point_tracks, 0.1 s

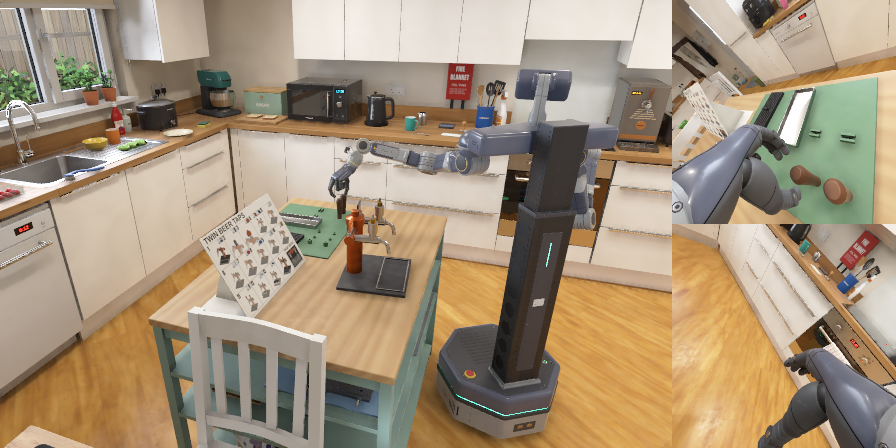R 1070 -165 2180, 0 91 42, -21 -41 89, 96, tips 15 -12 123, 21 106 124, 4 106 125, -13 107 122, -28 104 102. L 16 -141 2088, 1 91 42, 89 -20 42, 47, tips 15 -15 125, 23 -78 125, 7 -78 126, -10 -41 66, -22 -39 59. Base. Camera 877, 0 -91 -42
0: (564.8, 164.1, 2.130)
1: (567.6, 192.6, 2.128)
2: (552.0, 184.3, 2.232)
3: (0.015, -0.012, 0.123)
4: (0.021, 0.106, 0.124)
5: (0.004, 0.106, 0.125)
6: (-0.013, 0.107, 0.122)
7: (-0.028, 0.104, 0.102)
10: (338.5, 166.9, 2.037)
11: (345.0, 190.9, 2.102)
12: (332.0, 193.4, 2.074)
13: (0.015, -0.015, 0.125)
14: (0.023, -0.078, 0.125)
15: (0.007, -0.078, 0.126)
16: (-0.010, -0.041, 0.066)
17: (-0.022, -0.039, 0.059)
base: (0.000, 0.000, 0.000)

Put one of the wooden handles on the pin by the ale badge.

0: (564.7, 164.1, 2.130)
1: (567.6, 192.6, 2.128)
2: (551.9, 184.3, 2.232)
10: (338.3, 169.2, 2.042)
11: (344.8, 193.1, 2.106)
12: (331.9, 195.6, 2.078)
13: (0.015, -0.016, 0.125)
